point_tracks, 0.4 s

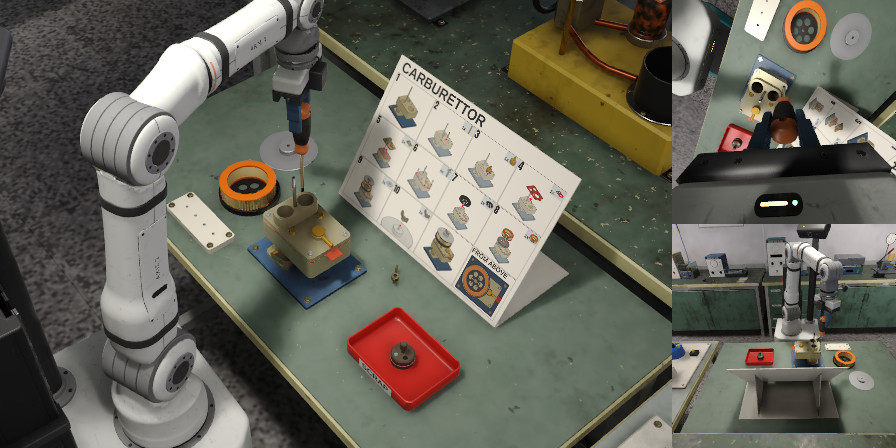R -61 -175 1542, 0 69 73, 30 -70 65, 31. Base. Camera 1292, 0 -68 -73
0: (296.1, 58.1, 1.454)
1: (293.4, 126.8, 1.525)
2: (303.3, 107.7, 1.558)
base: (0.000, 0.000, 0.000)

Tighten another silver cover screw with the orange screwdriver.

0: (295.9, 60.1, 1.458)
1: (293.1, 121.1, 1.542)
2: (303.5, 117.0, 1.549)
